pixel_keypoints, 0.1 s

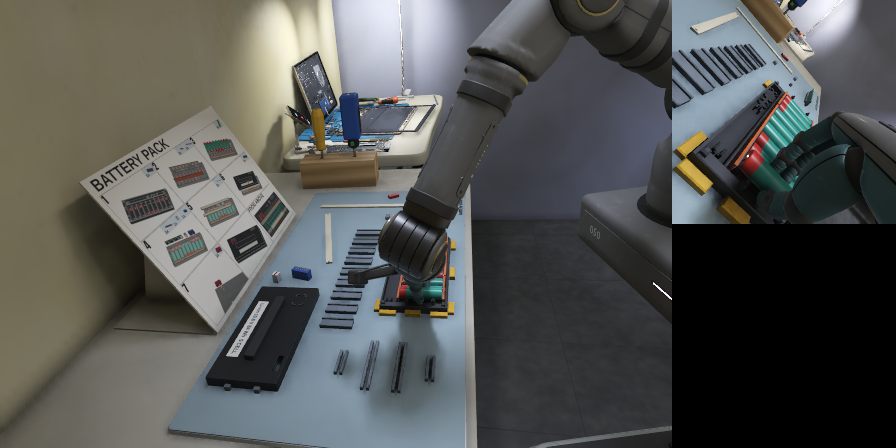R 129 102 758, 18 78 60, 19 -63 75, 16, tips 13 25 104, 17 53 106, 4 53 106. Base. Camera 481, -12 -89 -45

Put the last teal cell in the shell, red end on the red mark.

R575509500581612498583584502t500498500i500502500m500502500 B500500500
